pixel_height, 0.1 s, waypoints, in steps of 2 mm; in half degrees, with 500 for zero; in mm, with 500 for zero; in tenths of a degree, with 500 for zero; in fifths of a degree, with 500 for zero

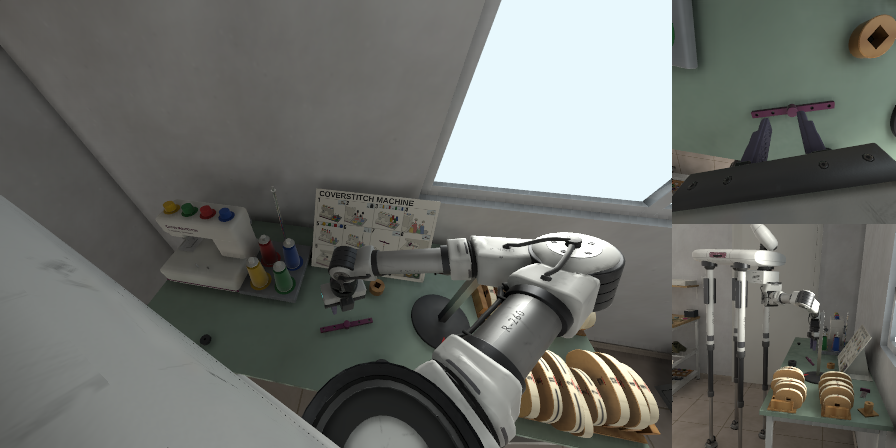R 18 644 284, -1 100 0, 96 1 27, 37. Base. Head 29 46. Camera 1481, 0 72 70, 100 0 0

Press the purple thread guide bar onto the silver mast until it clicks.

R343313408500507500500 B500499501
